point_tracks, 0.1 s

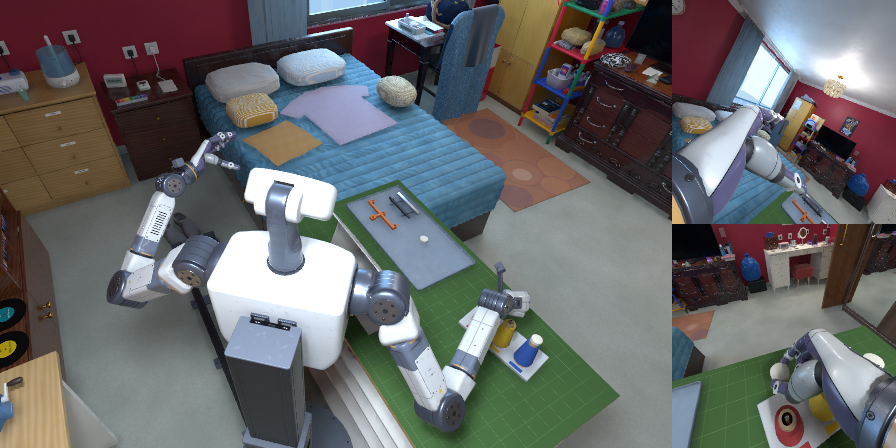R 552 231 1384, 3 9 100, 100 8 -4, 15, tips 16 26 124, 15 66 125, 7 45 63, -10 43 56, -22 41 51. L -321 -230 1358, 94 -6 33, 17 93 -32, 96, tips 15 12 123, 21 -106 124, 4 -106 125, -13 -107 122, -28 -104 102. Base. Camera 1276, 3 -70 -71
0: (521.2, 298.0, 1.265)
1: (500.9, 294.3, 1.385)
2: (512.0, 295.3, 1.384)
3: (0.016, 0.026, 0.124)
4: (0.015, 0.066, 0.125)
5: (0.007, 0.045, 0.063)
6: (-0.010, 0.043, 0.056)
7: (-0.022, 0.041, 0.051)
10: (193.5, 150.3, 1.318)
11: (235.3, 166.4, 1.339)
12: (231.6, 134.2, 1.376)
13: (0.015, 0.012, 0.123)
14: (0.021, -0.106, 0.124)
15: (0.004, -0.106, 0.125)
16: (-0.013, -0.107, 0.122)
17: (-0.028, -0.104, 0.102)
base: (0.000, 0.000, 0.000)

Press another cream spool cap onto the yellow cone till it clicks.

0: (525.6, 311.2, 1.218)
1: (508.3, 306.5, 1.338)
2: (514.9, 307.5, 1.337)
3: (0.017, 0.045, 0.118)
4: (0.018, 0.047, 0.119)
6: (-0.011, 0.042, 0.056)
7: (-0.021, 0.041, 0.051)
